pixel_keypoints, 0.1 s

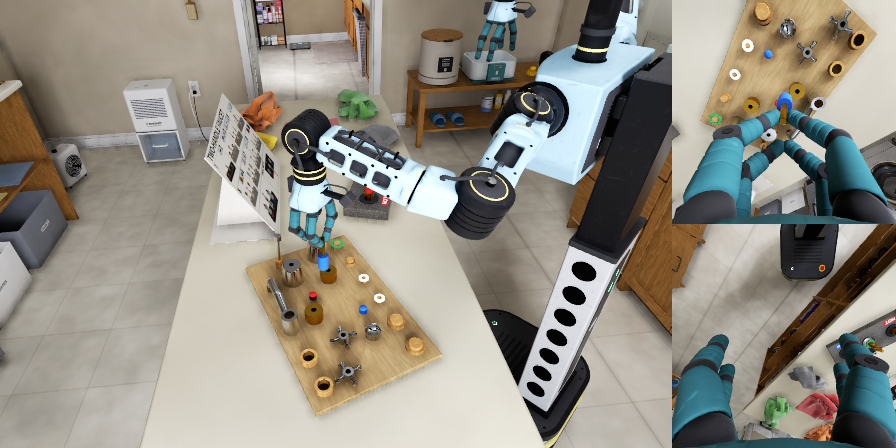R 465 -506 1294, 4 80 60, -70 45 -55, 112, tips 19 -66 131, 19 66 131, -19 66 131, -19 -66 131. L -43 24 883, 3 80 59, -53 52 -67, 4, tips 19 9 131, 19 -11 132, -19 -6 130, -19 6 130. Base. Camera 767, -4 -80 -61

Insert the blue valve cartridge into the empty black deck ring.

R665173500 L486409571487486569492480564t500491497i500515494m500510495r500490495 B500500500
